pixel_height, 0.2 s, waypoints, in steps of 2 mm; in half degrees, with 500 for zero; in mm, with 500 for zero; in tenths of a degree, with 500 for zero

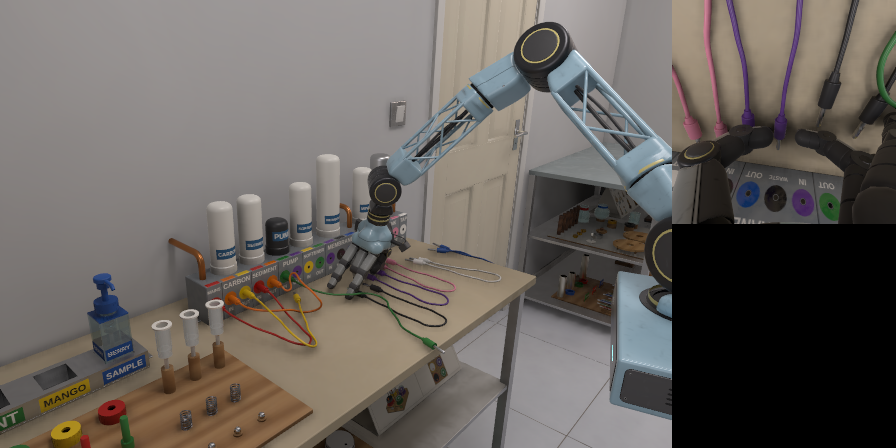R 90 600 1303, -11 98 18, -63 7 -77, 26, tips 0 -25 158, 30 125 157, 0 24 160, -30 125 157. Base. Camera 1415, 0 33 95, 100 0 0

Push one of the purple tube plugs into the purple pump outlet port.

R362280402491500508491t500504500i500500500m500495500r500500500 B500500500
